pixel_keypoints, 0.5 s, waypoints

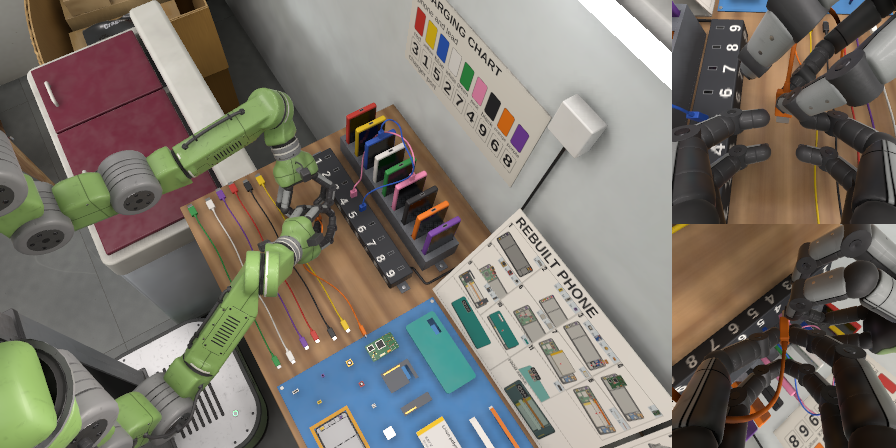R -27 -12 1152, 42 -40 82, -30 -91 -29, 2, tips 19 -8 146, 18 10 145, -18 4 147, -18 -5 146. L -51 -23 1196, 33 82 46, -87 45 -19, 24, tips 18 20 131, 18 -20 131, -18 -20 131, -18 19 131. Base. Camera 1172, -2 -42 -91

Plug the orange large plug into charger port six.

R466519503494495503492485507t500530481i500459471m500458466r500542466 L445392505461469500475457499t500500500i500500500m500500500r500499500 B500500500
